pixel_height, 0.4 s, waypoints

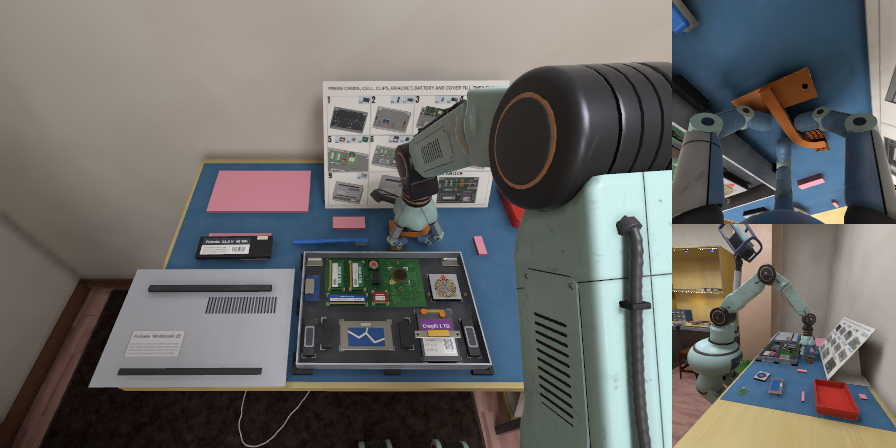R 182 641 460, 12 99 3, 84 -12 53, 27, tips 0 -23 133, 19 11 132, -18 10 132. Base. Head 0 52. Camera 648, 0 79 62, 100 0 0

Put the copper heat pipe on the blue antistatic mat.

R412232027500500500500t500501501i500500500m500500500 B500500500
